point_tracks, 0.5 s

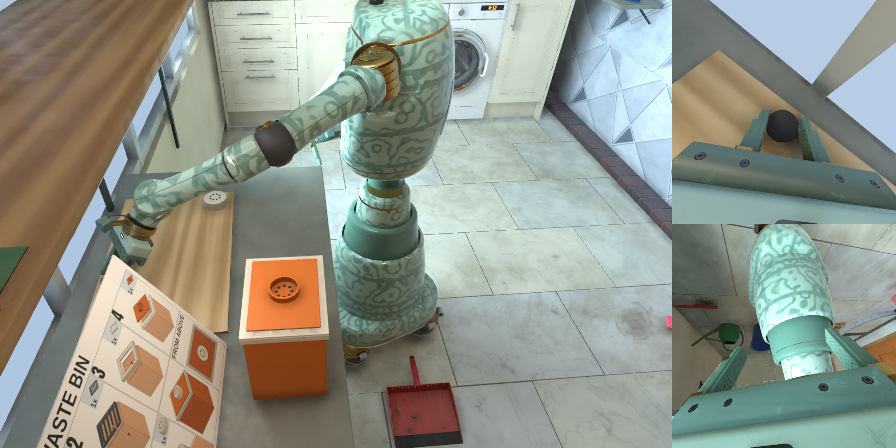R -9 -254 1851, 29 96 5, 89 -29 35, 110. L -506 118 1070, -55 82 17, -58 -52 63, 42. Base. Camera 1672, 1 -77 -64
0: (323.7, 127.4, 1.845)
1: (317.5, 161.5, 1.829)
2: (347.6, 153.4, 1.874)
10: (134.4, 232.3, 1.049)
11: (104.9, 267.9, 1.089)
12: (112.6, 284.2, 1.050)
base: (0.000, 0.000, 0.000)

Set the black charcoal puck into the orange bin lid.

0: (323.6, 127.4, 1.845)
1: (317.5, 161.5, 1.829)
2: (347.6, 153.4, 1.874)
10: (120.8, 194.8, 0.995)
11: (93.9, 241.6, 1.022)
12: (106.5, 252.8, 0.991)
base: (0.000, 0.000, -0.001)
